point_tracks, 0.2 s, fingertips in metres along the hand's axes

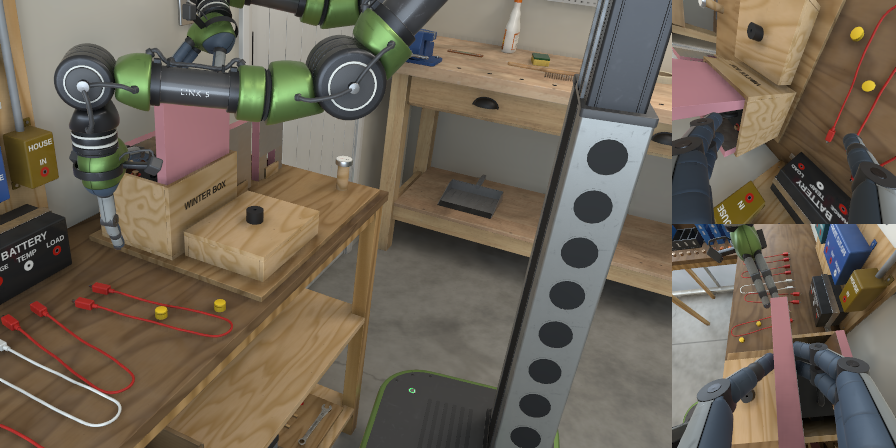R -265 -237 1113, -36 92 -17, -89 -28 36, 15, tips 0 -16 145, 12 16 146, -12 16 146. L -327 -42 993, 3 38 92, -14 92 -37, 126, tips 0 75 145, 12 -74 147, -12 -74 147. Base. Camera 642, 7 -88 -47
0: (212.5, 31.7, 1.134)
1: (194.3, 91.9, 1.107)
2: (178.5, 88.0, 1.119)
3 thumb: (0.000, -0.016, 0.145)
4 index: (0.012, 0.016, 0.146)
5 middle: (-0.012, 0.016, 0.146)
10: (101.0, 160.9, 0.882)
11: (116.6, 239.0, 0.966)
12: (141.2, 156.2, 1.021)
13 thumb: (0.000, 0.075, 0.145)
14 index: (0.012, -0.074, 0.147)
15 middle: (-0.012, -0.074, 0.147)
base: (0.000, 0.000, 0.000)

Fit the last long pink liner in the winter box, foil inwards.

0: (211.0, 37.3, 1.133)
1: (190.5, 97.5, 1.110)
2: (181.4, 95.3, 1.118)
3 thumb: (0.000, -0.005, 0.141)
4 index: (0.012, 0.007, 0.143)
5 middle: (-0.012, 0.006, 0.143)
10: (101.0, 161.0, 0.882)
11: (116.5, 239.1, 0.966)
12: (141.1, 156.3, 1.021)
